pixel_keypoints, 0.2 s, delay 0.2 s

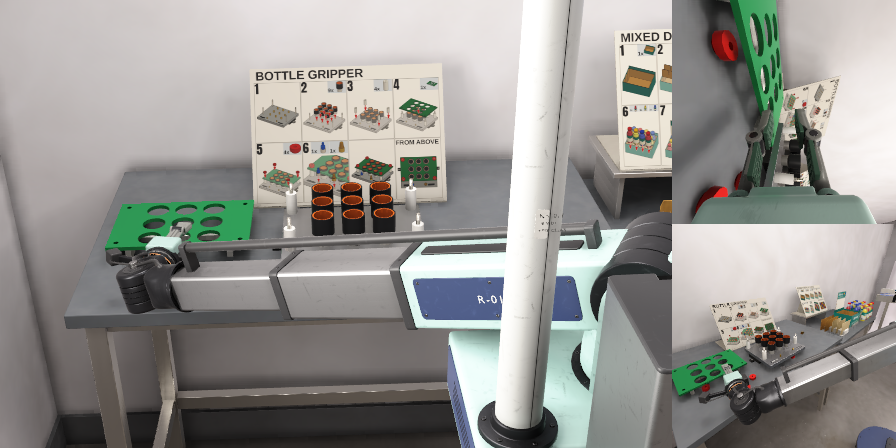R -288 26 1749, 16 -35 92, 0 -94 -35, 28. Camera 923, -3 -88 -48

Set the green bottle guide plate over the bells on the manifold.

R331571515
